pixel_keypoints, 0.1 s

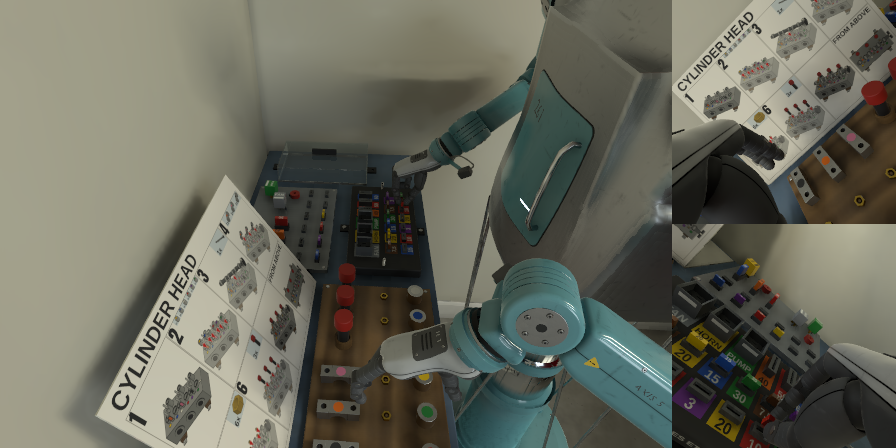R 163 -60 1007, -9 76 65, -98 -18 8, 0, tips 15 39 124, 16 55 125, 7 45 63. L 91 212 525, 3 77 64, 100 3 -8, 96, tips 15 12 123, 21 -106 124, 4 -106 125. Base. Camera 647, 0 -77 -64

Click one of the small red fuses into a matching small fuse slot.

R576399500t502510497i502490497m500500500 L579662500
